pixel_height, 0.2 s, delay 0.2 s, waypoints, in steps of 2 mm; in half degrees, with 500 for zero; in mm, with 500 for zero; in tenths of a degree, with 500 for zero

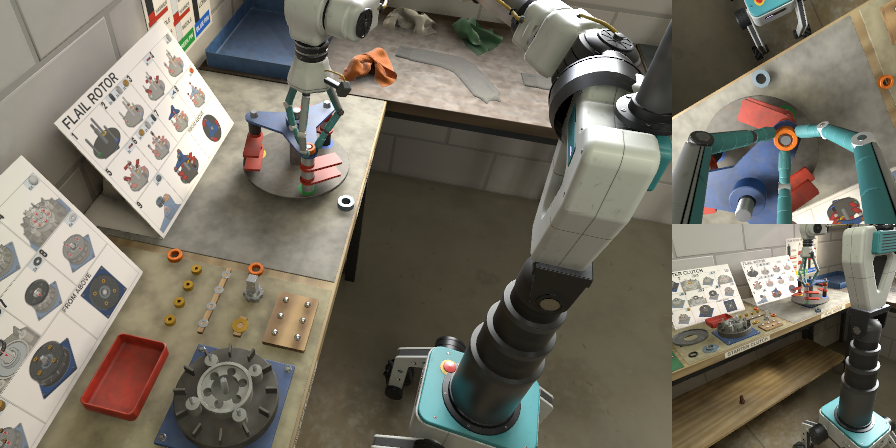R -21 664 842, -1 100 -1, -95 -1 -32, 25, tips 0 -18 198, 19 11 199, -15 10 199. Base. Camera 1624, 4 73 68, 100 -5 0

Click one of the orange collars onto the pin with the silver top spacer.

R308144480500500500506t500496500i503502500m496502500 B500500500
